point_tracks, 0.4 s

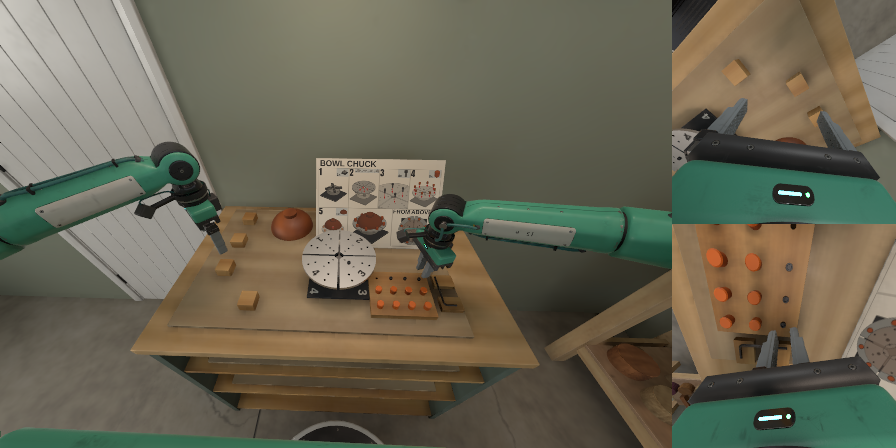R 251 132 646, -1 75 67, -24 -65 72, 19. L -324 34 590, 0 75 66, -69 -48 54, 104. Base. Camera 604, 0 -75 -66
0: (434.9, 239.9, 0.566)
1: (425.8, 274.4, 0.632)
2: (418.8, 263.7, 0.660)
10: (193.1, 198.5, 0.511)
11: (203.3, 224.6, 0.624)
12: (221.9, 248.8, 0.556)
base: (0.000, 0.000, 0.000)

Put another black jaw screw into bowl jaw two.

0: (434.3, 241.5, 0.568)
1: (425.3, 275.4, 0.635)
2: (418.4, 264.7, 0.663)
10: (193.0, 198.6, 0.510)
11: (203.2, 224.7, 0.623)
12: (221.7, 249.0, 0.556)
